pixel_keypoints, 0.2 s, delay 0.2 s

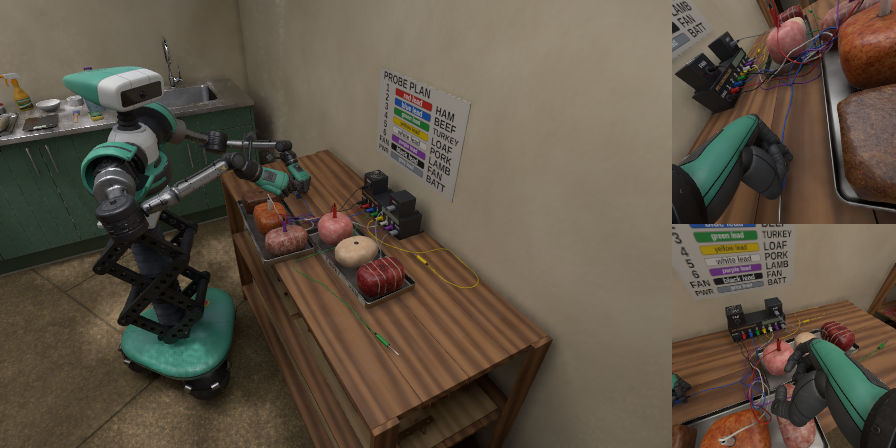R -173 -116 1326, 11 33 94, 98 14 -16, 11, tips 17 28 107, 17 66 108, 7 43 74, -10 40 66, -22 39 59. L -164 -120 1727, -7 89 45, -78 -33 53, 0, tips 21 -44 80, 18 -47 124, 6 -43 74, -10 -40 66, -22 -38 60. Base. Camera 905, 0 -82 -57

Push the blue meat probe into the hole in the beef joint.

R438422500445446499451447501t500500500i500500499m500500500r500500499l501501500 L467413503465451503468453503t500500500i499497501m500500500r500500500l500500500
